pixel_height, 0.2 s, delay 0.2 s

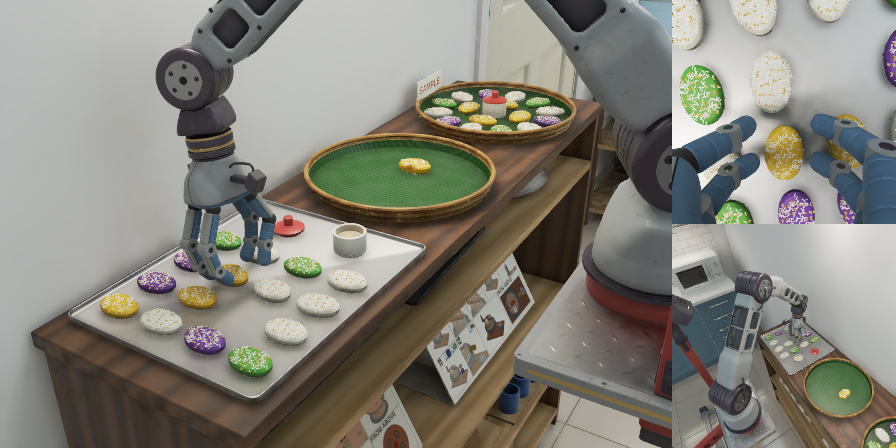R -147 508 870, 12 99 -12, -68 -1 -73, 45, tips 18 -30 147, 18 30 147, -18 30 147, -18 -30 147. Camera 544, -1 46 89, 100 3 0

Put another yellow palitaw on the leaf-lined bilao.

R236267028500501500501t500500500i500500500m500500500r500500500
